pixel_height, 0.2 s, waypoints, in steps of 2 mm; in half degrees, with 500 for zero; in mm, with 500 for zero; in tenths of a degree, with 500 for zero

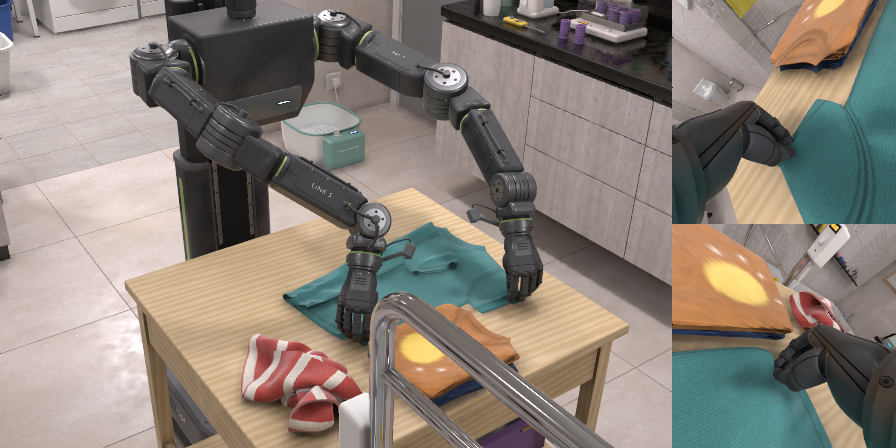R 46 944 1236, -1 100 -5, -21 -5 -98, 1, tips 13 36 102, 18 49 104, 4 50 104, -10 47 102, -24 49 91. L 333 942 1354, -1 100 3, -14 -3 99, 0, tips 13 -32 105, 17 -46 105, 3 -44 105, -10 -39 102, -23 -41 91. Base. Camera 1776, 0 50 87, 100 1 0

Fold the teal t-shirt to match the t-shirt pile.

R364333415500500500505t499497501i500502501m500501501r500498500l500498500 L511295416500500500501t500498500i500501500m500501500r500500500l500499500 B500500500
